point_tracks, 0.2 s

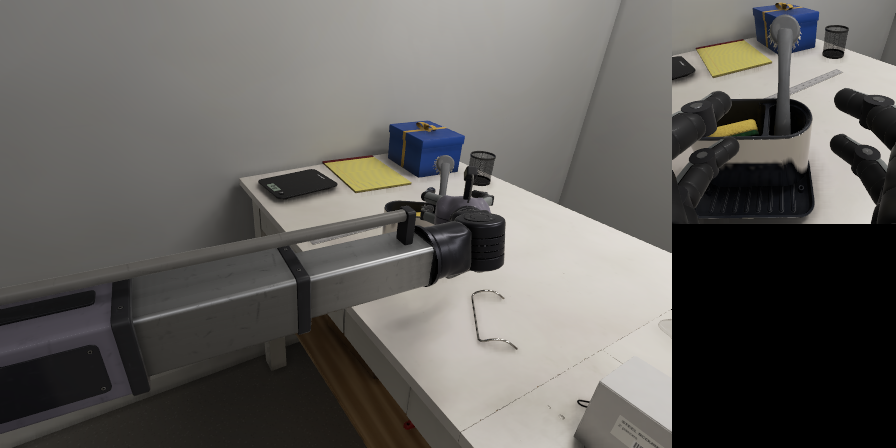R 235 -44 817, 12 -28 95, 99 7 -10, 69, tips 19 -43 146, 18 42 147, -18 43 147, -18 -43 147. Camera 1394, 2 -88 -48
0: (462.4, 216.9, 0.703)
1: (429.1, 199.7, 0.822)
2: (474.5, 202.6, 0.812)
3: (0.019, -0.043, 0.146)
4: (0.018, 0.042, 0.147)
5: (-0.018, 0.043, 0.147)
6: (-0.018, -0.043, 0.147)

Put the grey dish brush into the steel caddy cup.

done
